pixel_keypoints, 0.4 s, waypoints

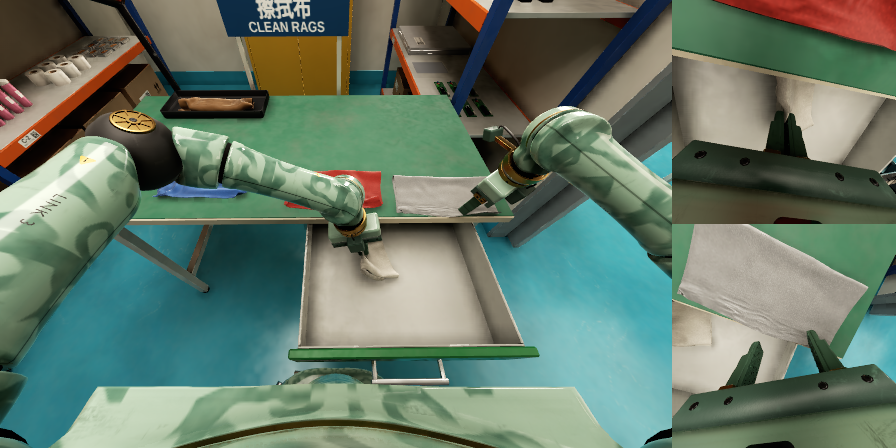R 326 -53 522, -1 34 94, 82 -54 20, 62. L 69 66 575, 28 54 79, 96 -17 -23, 3. Base. Head 0 56. Camera 1261, 0 -56 -83

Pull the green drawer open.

R666397536615460521647443517 L504506529521540523515542521
